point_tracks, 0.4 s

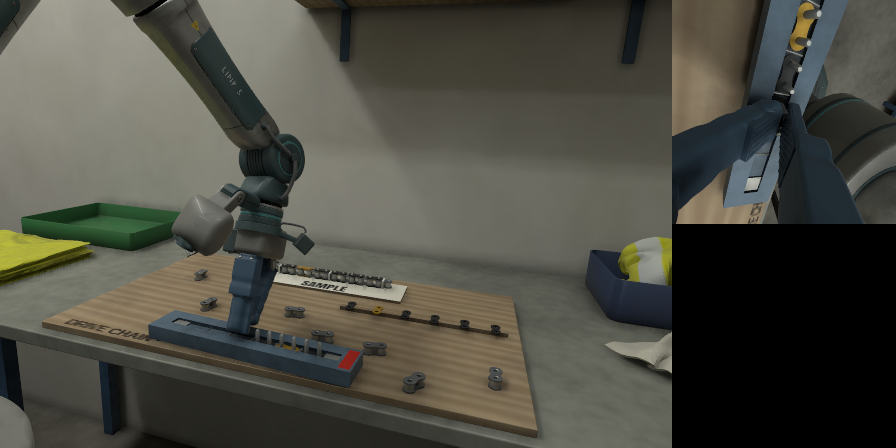R -138 145 654, -17 98 -12, -29 -17 -94, 4. Base. Camera 345, 5 -97 -22
0: (255.2, 241.4, 0.668)
1: (243.7, 322.5, 0.665)
2: (235.4, 323.1, 0.642)
base: (0.000, 0.000, 0.000)

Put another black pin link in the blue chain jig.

0: (254.6, 245.5, 0.668)
1: (245.9, 326.2, 0.673)
2: (232.4, 327.7, 0.636)
